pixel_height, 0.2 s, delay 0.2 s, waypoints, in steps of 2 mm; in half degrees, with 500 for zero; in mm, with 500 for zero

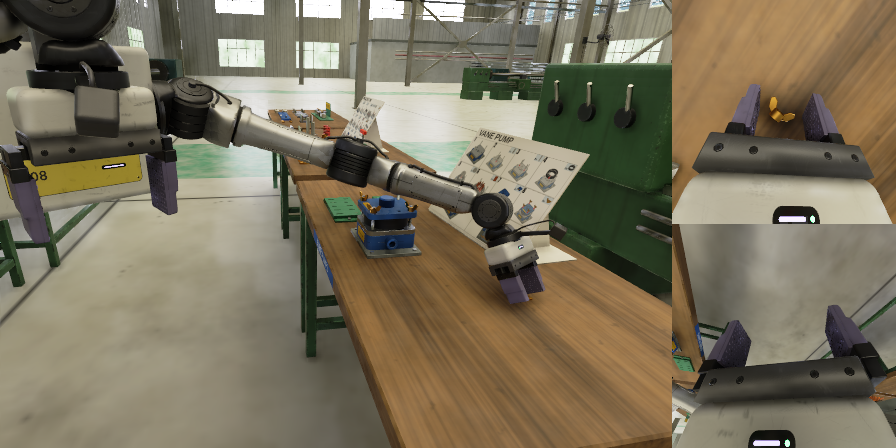R -203 125 349, 0 100 0, -72 0 -70, 94. L 387 410 719, 35 82 -45, -78 0 -62, 54. Camera 1256, 1 36 93, 100 -2 0

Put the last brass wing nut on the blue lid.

R104208566 L524292421500501499460
